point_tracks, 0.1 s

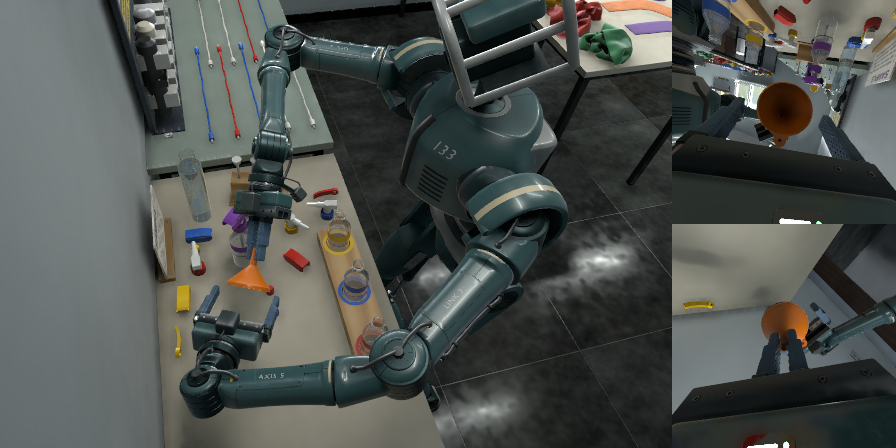R -155 58 983, -13 99 -7, 82 6 -57, 12. L -169 139 947, 15 -56 81, -98 -16 7, 104. Base. Camera 1087, 4 -63 -78
0: (263.5, 191.9, 0.991)
1: (249.0, 252.3, 0.992)
2: (260.8, 253.9, 0.974)
10: (222.4, 346.7, 0.850)
11: (211.6, 291.8, 0.952)
12: (276.6, 303.5, 0.943)
base: (0.000, 0.000, 0.000)

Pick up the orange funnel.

0: (263.5, 191.9, 0.991)
1: (249.5, 252.4, 0.991)
2: (260.3, 253.9, 0.974)
10: (225.8, 336.8, 0.867)
11: (215.5, 284.0, 0.969)
12: (277.7, 295.5, 0.961)
